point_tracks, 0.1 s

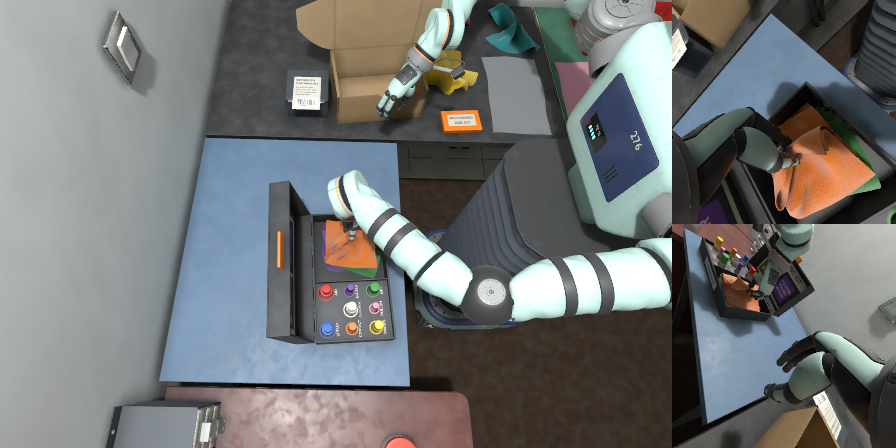R 139 -274 885, -9 43 90, -81 49 -31, 29, tips 13 19 105, 17 60 105, 4 60 105. L 36 22 859, 3 78 62, 9 62 -78, 0, tips 12 -28 105, 18 -40 105, 3 -40 106. Base. Camera 870, 2 -39 -92
0: (404.9, 70.7, 0.778)
1: (399.7, 106.6, 0.893)
2: (384.4, 114.4, 0.878)
3: (0.013, 0.019, 0.105)
4: (0.017, 0.060, 0.105)
5: (0.004, 0.060, 0.105)
10: (350.1, 189.6, 0.784)
11: (350.8, 234.9, 0.851)
12: (349.7, 229.5, 0.867)
13: (0.012, -0.028, 0.105)
14: (0.018, -0.040, 0.105)
15: (0.003, -0.040, 0.106)
base: (0.000, 0.000, 0.000)

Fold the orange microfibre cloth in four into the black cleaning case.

0: (404.9, 70.8, 0.777)
1: (399.6, 106.6, 0.893)
2: (384.4, 114.5, 0.878)
10: (349.9, 188.6, 0.792)
11: (350.7, 234.0, 0.858)
12: (349.6, 228.7, 0.874)
13: (0.016, -0.056, 0.093)
14: (0.016, -0.025, 0.097)
15: (0.005, -0.031, 0.101)
